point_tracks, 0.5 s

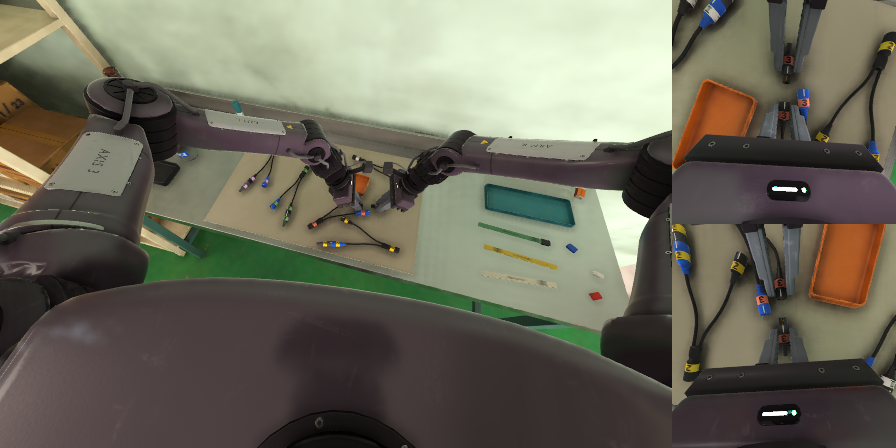R 143 -60 714, -45 37 81, 7 -89 45, 15. L 69 -65 717, 45 43 78, -8 89 -45, 16. Base. Camera 628, 0 -45 -89
0: (406.5, 185.0, 0.617)
1: (379.8, 209.0, 0.706)
2: (379.6, 199.7, 0.722)
10: (340.4, 181.1, 0.623)
11: (356.5, 207.6, 0.709)
12: (356.8, 198.0, 0.725)
base: (0.000, 0.000, 0.000)

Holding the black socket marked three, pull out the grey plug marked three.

0: (406.3, 185.0, 0.617)
1: (379.7, 206.9, 0.710)
2: (379.5, 201.6, 0.719)
10: (340.5, 180.9, 0.623)
11: (356.5, 209.8, 0.705)
12: (357.0, 195.6, 0.729)
